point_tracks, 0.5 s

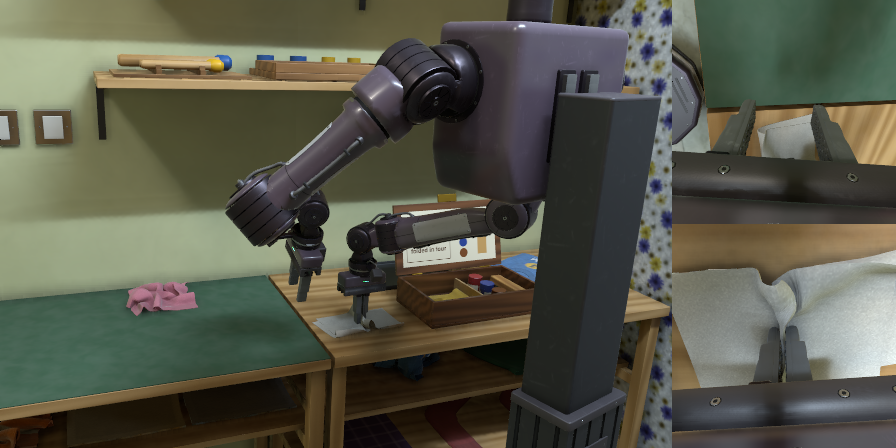R 59 233 1581, -4 96 27, -91 8 -41, 3. L -85 141 1413, -17 84 51, -34 -54 77, 50. Base. Camera 662, 4 -96 -27
0: (361.2, 271.5, 1.549)
1: (363.1, 316.4, 1.586)
2: (354.7, 317.7, 1.576)
10: (304.4, 242.0, 1.352)
11: (292.0, 277.2, 1.440)
12: (301.5, 296.7, 1.386)
base: (0.000, 0.000, 0.000)

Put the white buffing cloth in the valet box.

0: (377.2, 243.5, 1.521)
1: (370.4, 287.1, 1.571)
2: (362.0, 287.5, 1.559)
10: (304.4, 242.0, 1.352)
11: (292.0, 277.3, 1.441)
12: (301.5, 296.8, 1.386)
